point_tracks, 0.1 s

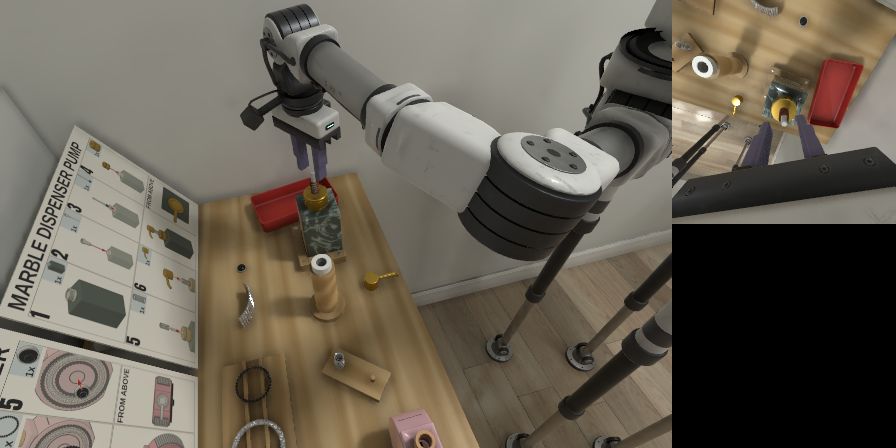R -43 -100 672, 6 67 74, -72 -48 50, 35. Base. Camera 644, -6 -67 -74
0: (301.9, 104.8, 0.583)
1: (321.6, 172.5, 0.658)
2: (300.2, 160.1, 0.685)
base: (0.000, 0.000, 0.000)

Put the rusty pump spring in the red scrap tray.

0: (304.7, 122.6, 0.607)
1: (323.4, 186.1, 0.682)
2: (302.6, 173.5, 0.709)
